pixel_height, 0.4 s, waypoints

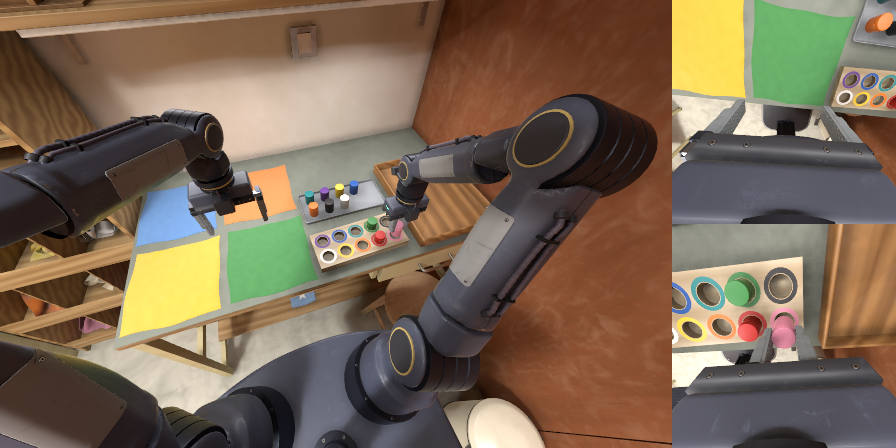R 188 598 444, 0 100 0, 94 1 33, 31. L -223 446 343, 0 100 0, 94 0 34, 110. Base. Camera 674, 0 80 60, 100 0 0

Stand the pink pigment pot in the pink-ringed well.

R397226072500499501496 L237221228500500500500
